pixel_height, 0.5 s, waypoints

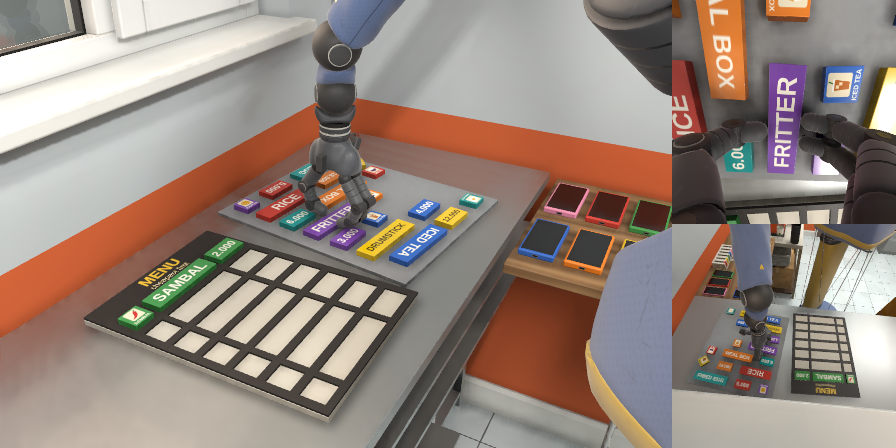R -5 641 1166, -1 100 0, 79 1 -61, 38, tips 0 -31 158, 15 29 160, -15 30 161. Base. Camera 661, 0 49 87, 100 0 0

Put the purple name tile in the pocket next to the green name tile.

R333217020501499500490t500505500i500496500m500494500 B500500500
